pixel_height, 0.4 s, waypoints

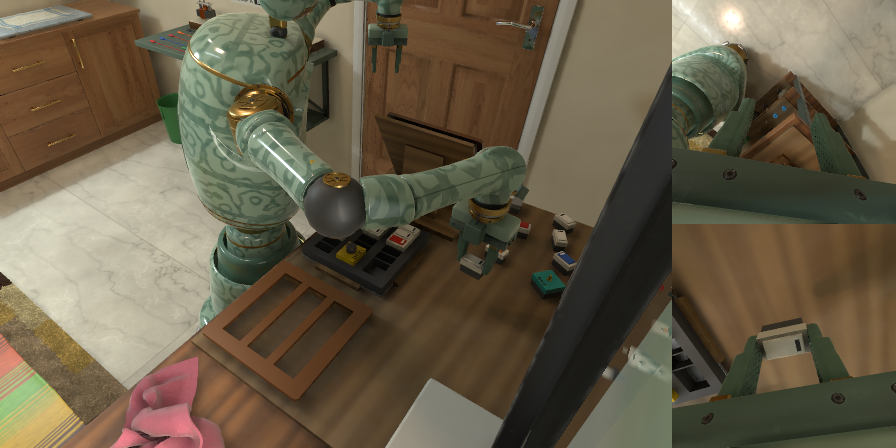R 265 614 627, 1 100 0, 74 -1 -68, 45. L 145 498 1336, 0 100 0, 100 0 -4, 57. Base. Camera 740, -1 64 77, 100 1 0

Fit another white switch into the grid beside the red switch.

R403230118500493501490 L385067241 B500500500
